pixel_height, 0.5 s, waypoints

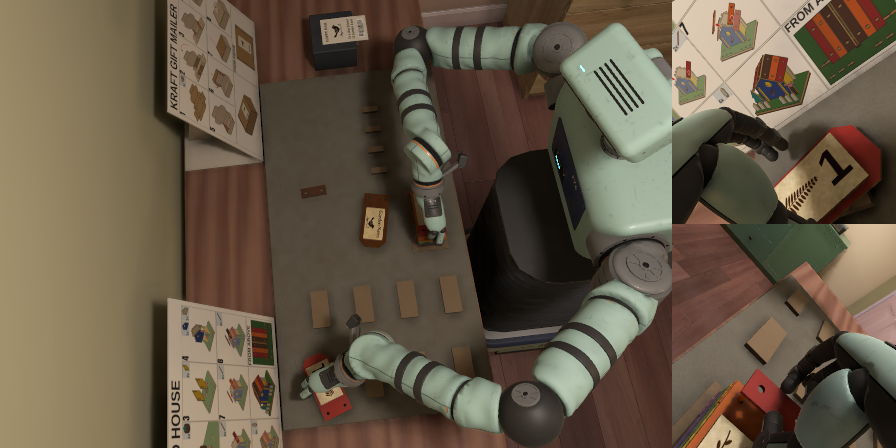R 153 1165 423, 1 100 -2, 11 -2 -99, 11, tips 14 22 91, 15 54 92, 6 38 53. L -80 1201 112, -2 100 -1, 91 2 42, 70, tips 13 2 104, 18 -80 105, 3 -81 105. Base. Camera 1248, -4 93 35, 100 5 0

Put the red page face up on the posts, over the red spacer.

R432230078501500493489t500503498i501495498m500500500 L324383030500499500501t500500500i500499500m500500500 B500500500
